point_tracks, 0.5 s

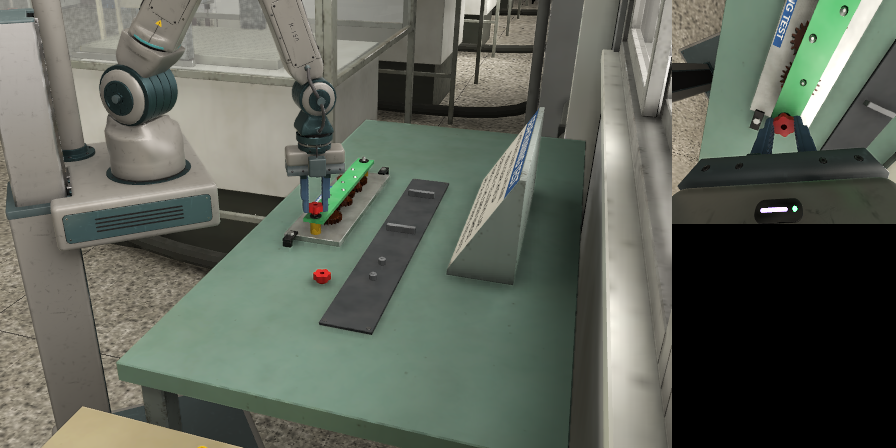R -41 -38 1373, 0 90 44, 99 -7 14, 27. Base. Camera 632, 0 -90 -43
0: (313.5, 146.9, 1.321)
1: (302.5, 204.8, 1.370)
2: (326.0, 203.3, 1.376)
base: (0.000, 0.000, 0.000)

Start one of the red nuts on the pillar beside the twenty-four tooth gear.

0: (313.8, 147.5, 1.321)
1: (308.2, 201.8, 1.386)
2: (320.6, 207.4, 1.361)
